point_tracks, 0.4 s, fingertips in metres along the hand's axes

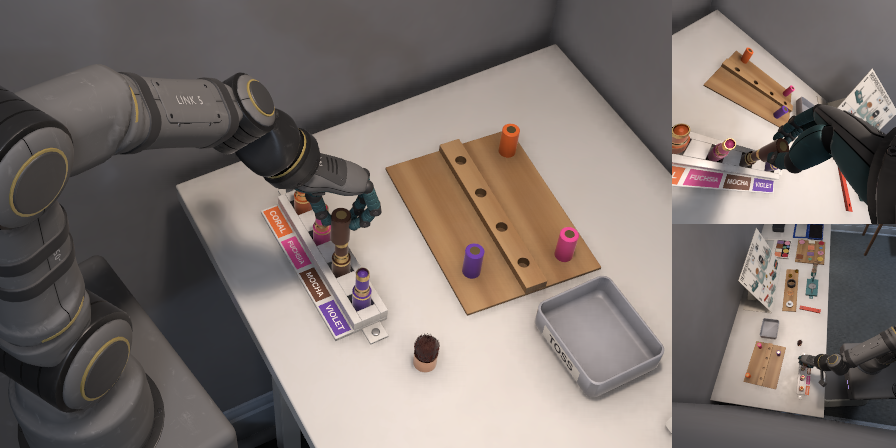R 5 -7 1243, -1 60 80, 100 -2 3, 16, tips 13 25 104, 20 53 106, 6 54 105. Base. Camera 1107, 1 -60 -80
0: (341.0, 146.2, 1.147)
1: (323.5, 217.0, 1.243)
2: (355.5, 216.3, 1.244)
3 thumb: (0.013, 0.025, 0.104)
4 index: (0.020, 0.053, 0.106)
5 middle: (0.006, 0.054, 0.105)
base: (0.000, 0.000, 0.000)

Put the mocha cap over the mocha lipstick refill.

0: (343.6, 148.0, 1.153)
1: (332.3, 218.1, 1.248)
2: (351.3, 217.7, 1.249)
3 thumb: (0.014, 0.035, 0.102)
4 index: (0.019, 0.047, 0.104)
5 middle: (0.005, 0.049, 0.104)
